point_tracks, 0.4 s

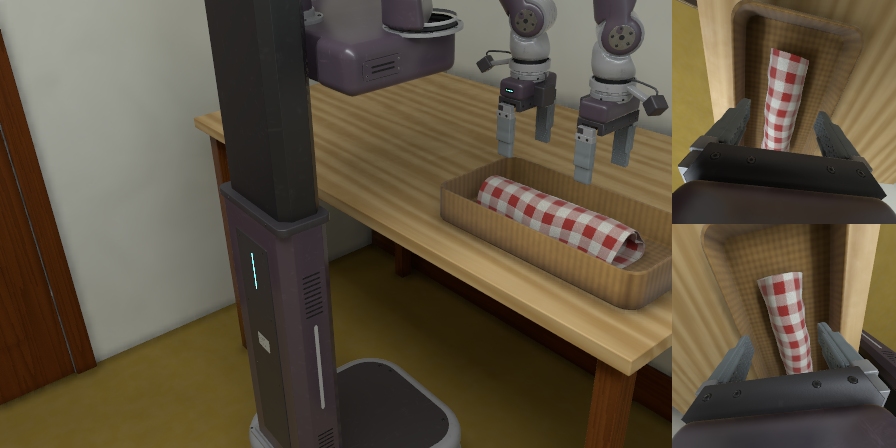R 443 -96 1169, 6 88 48, -80 33 -49, 90. L 342 -149 1272, 6 88 47, 81 -32 50, 90. Base. Camera 665, -6 -88 -48
0: (610.0, 96.3, 1.111)
1: (621.0, 156.3, 1.196)
2: (580.1, 175.4, 1.142)
10: (527.9, 76.2, 1.215)
11: (543.5, 133.0, 1.299)
12: (502.7, 149.2, 1.245)
base: (0.000, 0.000, 0.000)

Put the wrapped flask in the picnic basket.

done
